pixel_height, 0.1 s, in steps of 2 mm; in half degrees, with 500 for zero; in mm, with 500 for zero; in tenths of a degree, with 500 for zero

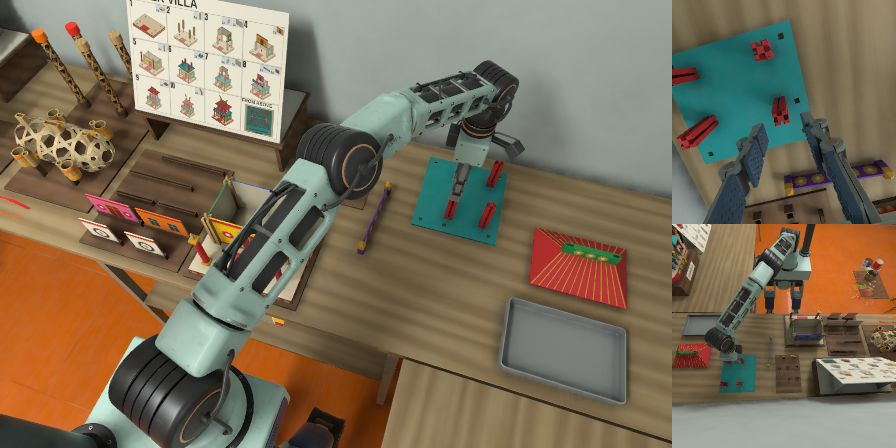R 255 824 613, -1 100 -1, -31 -2 -95, 42. Base. Camera 1745, -2 85 53, 100 3 0

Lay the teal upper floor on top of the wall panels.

R456187453501500500500 B500500500
